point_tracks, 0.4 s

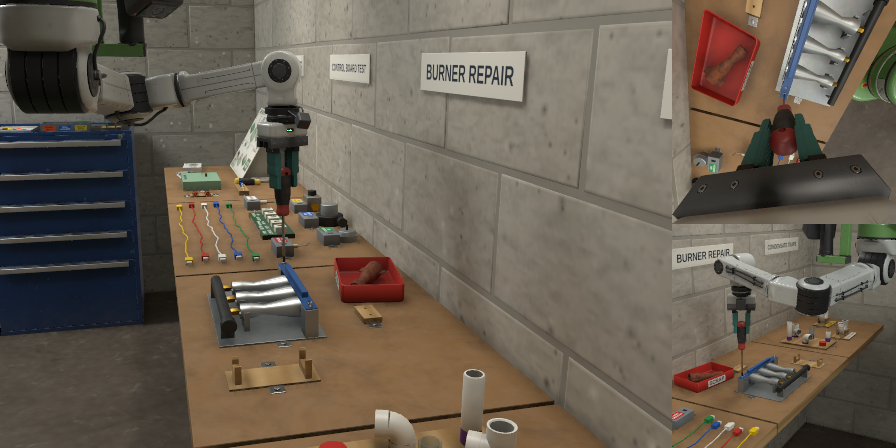R -108 -87 1404, 0 97 23, -74 15 -65, 31. Base. Camera 481, 1 -97 -23
0: (281.4, 121.9, 1.375)
1: (292.0, 179.3, 1.420)
2: (272.3, 182.1, 1.387)
base: (0.000, 0.000, 0.000)

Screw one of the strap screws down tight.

0: (282.2, 123.2, 1.375)
1: (287.6, 182.1, 1.402)
2: (278.1, 181.6, 1.406)
